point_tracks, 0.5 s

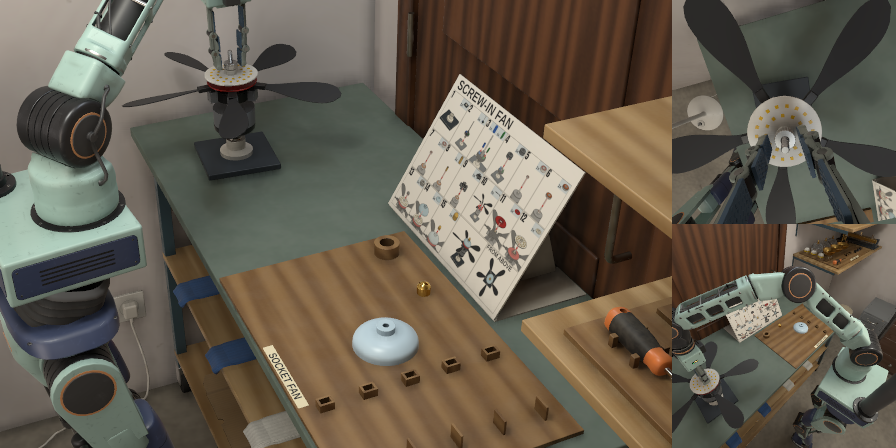R -222 -348 2149, 1 84 54, 92 -22 33, 39. Base. Camera 1122, -1 -84 -54
0: (224.5, 0.5, 2.084)
1: (214.9, 58.1, 2.139)
2: (241.9, 53.3, 2.159)
base: (0.000, 0.000, 0.000)

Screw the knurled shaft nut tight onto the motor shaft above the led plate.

0: (224.6, 1.0, 2.084)
1: (227.0, 61.9, 2.124)
2: (230.3, 50.3, 2.174)
